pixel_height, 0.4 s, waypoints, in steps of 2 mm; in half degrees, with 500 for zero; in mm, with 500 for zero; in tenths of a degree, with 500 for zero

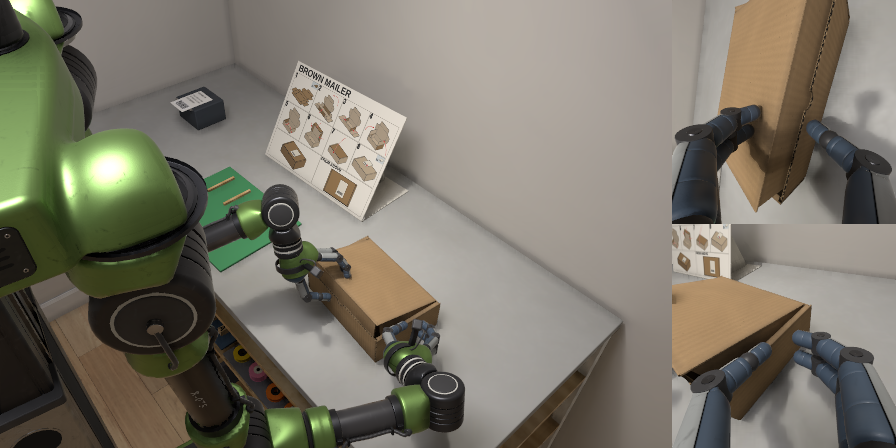R 162 950 708, 23 41 88, 97 1 -25, 21, tips 0 -22 146, 12 17 146, -12 17 146. L -1 939 822, 65 75 12, -57 58 -58, 50, tips 0 32 145, 12 -32 147, -12 -38 147. Base. Camera 1839, 0 68 73, 100 0 0

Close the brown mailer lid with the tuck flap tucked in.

R412330442499500500502t500498500i500500500m500500500 L331291437500500500496t500501500i500499500m500511499 B500500500
